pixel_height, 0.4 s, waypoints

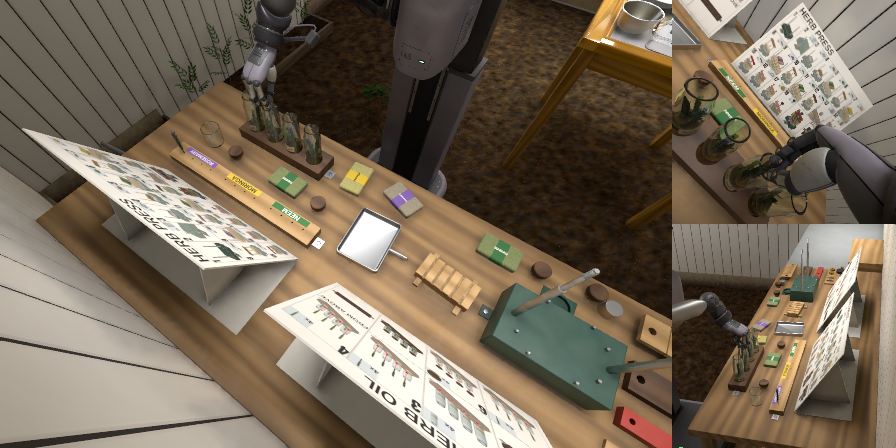R -157 513 606, 0 100 0, -58 0 -82, 3, tips 12 30 104, 20 47 106, 6 45 104, -8 35 52. Base. Camera 652, 0 87 49, 100 0 0

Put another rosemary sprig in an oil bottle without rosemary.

R266100140500500500504t500498500i500503500m500502500r500500499 B500500500
